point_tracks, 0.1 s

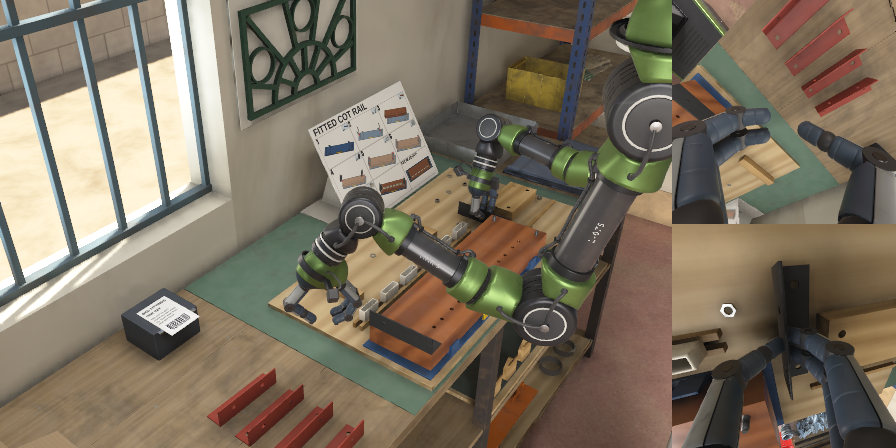R 390 -28 1873, 16 73 66, 61 -60 52, 0, tips 0 -7 144, 12 7 146, -12 7 146. L -22 177 1284, 2 84 54, -98 11 -13, 26, tips 0 22 129, 12 -21 130, -12 -21 130. Base. Camera 1033, -2 -84 -54
0: (481.0, 177.2, 1.794)
1: (480.0, 214.6, 1.868)
2: (483.8, 210.2, 1.878)
3: (0.000, -0.007, 0.144)
4: (0.012, 0.007, 0.146)
5: (-0.012, 0.007, 0.146)
10: (320.9, 266.7, 1.220)
11: (310.7, 321.7, 1.281)
12: (335.6, 318.4, 1.287)
13: (0.000, 0.022, 0.129)
14: (0.012, -0.021, 0.130)
15: (-0.012, -0.021, 0.130)
base: (0.000, 0.000, 0.000)

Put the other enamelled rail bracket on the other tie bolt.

0: (481.8, 170.2, 1.782)
1: (480.8, 208.0, 1.857)
2: (484.7, 203.5, 1.867)
3: (0.000, 0.016, 0.130)
4: (0.012, -0.013, 0.136)
5: (-0.012, -0.011, 0.137)
10: (321.0, 266.7, 1.220)
11: (310.6, 321.7, 1.281)
12: (335.8, 318.4, 1.287)
15: (-0.012, -0.021, 0.131)
